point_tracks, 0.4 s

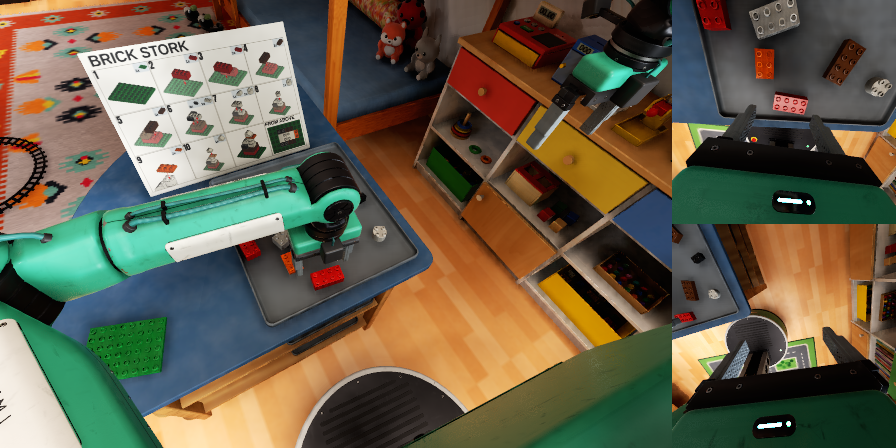R 368 -148 498, -8 56 83, 92 -27 27, 110. L -26 69 577, -7 56 82, 93 -27 26, 80. Base. Camera 607, 8 -56 -83
0: (627.0, 56.8, 0.399)
1: (533.0, 139.4, 0.480)
2: (591.5, 124.0, 0.515)
10: (323.8, 224.3, 0.479)
11: (345.5, 252.3, 0.591)
12: (295.3, 268.2, 0.564)
base: (0.000, 0.000, 0.000)

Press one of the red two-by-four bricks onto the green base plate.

0: (626.8, 56.8, 0.399)
1: (532.8, 139.4, 0.480)
2: (591.4, 124.0, 0.515)
10: (331.5, 234.0, 0.504)
11: (351.1, 258.8, 0.616)
12: (303.3, 274.4, 0.590)
